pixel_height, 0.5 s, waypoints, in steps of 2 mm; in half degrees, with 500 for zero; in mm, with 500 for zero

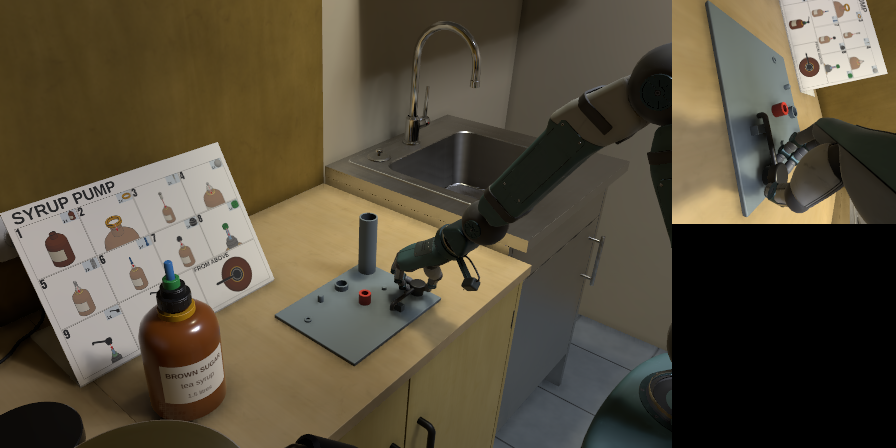R 161 666 976, 13 91 40, -95 1 30, 23, tips 15 28 124, 24 66 125, 6 66 125. Camera 1500, 0 48 88, 100 0 0

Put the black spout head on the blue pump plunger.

R404268442500499500486t505542480i496477491m499480490
